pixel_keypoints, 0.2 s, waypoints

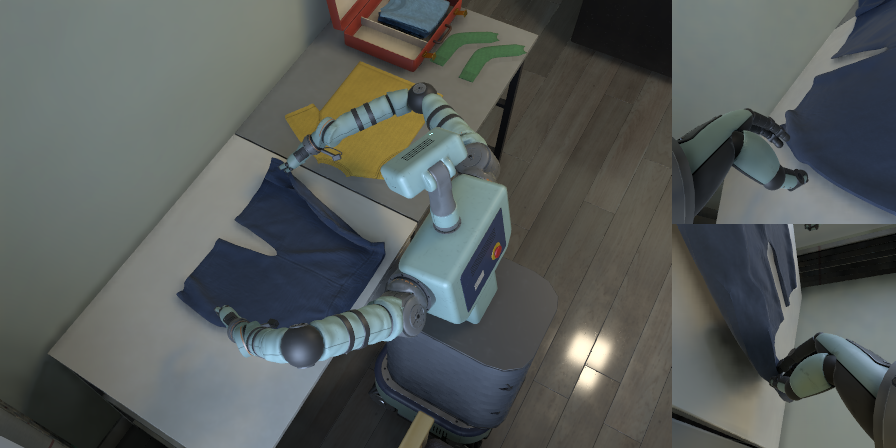R -154 -179 2180, -45 17 88, -68 57 -46, 0, tips 14 35 103, 17 47 106, 3 45 105. L -286 267 1893, -12 35 93, 67 72 -18, 43, tips 13 -11 104, 18 -67 105, 3 -68 105. Base. Camera 1955, -6 -51 -86

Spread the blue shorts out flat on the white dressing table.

R469396509456408508451413509t503528484i499479488m501491495 L394629500403659500387629500t500501500i500500500m500500500 B500500500
